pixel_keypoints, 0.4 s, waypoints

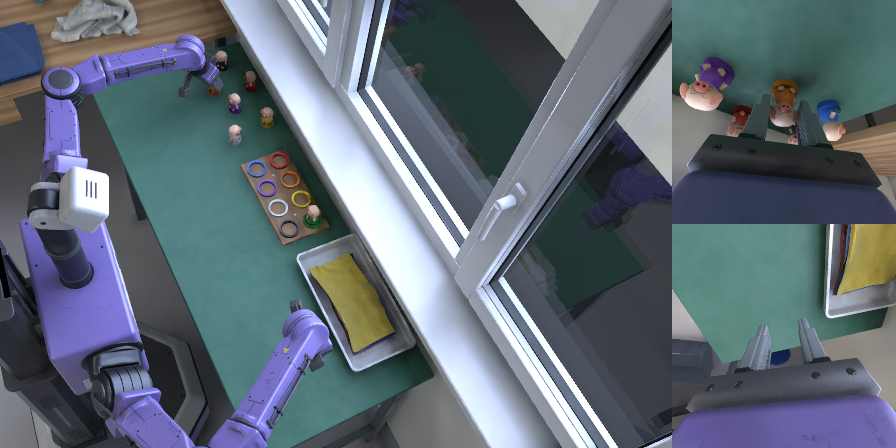R -58 309 1598, 1 43 90, 88 -43 19, 40. L -364 -418 2078, 14 18 97, -81 -55 22, 39. Base. Camera 2410, 11 -49 -86

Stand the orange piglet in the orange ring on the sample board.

L362259495369278495382291495 B500500500
